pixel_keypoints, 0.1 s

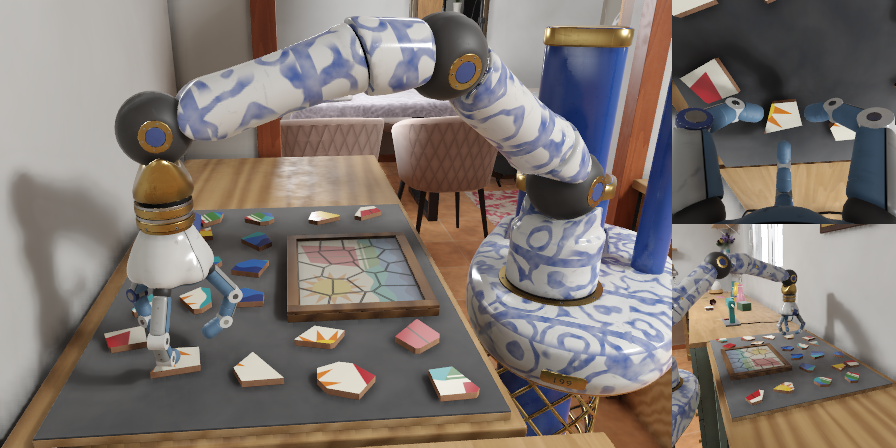R -180 138 647, 0 93 38, 86 20 -48, 50, tips 0 -33 134, 29 16 134, -29 16 134. Base. Camera 407, 0 -93 -37

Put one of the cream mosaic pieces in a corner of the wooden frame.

R334539501325666500367691503i499500500m500500500
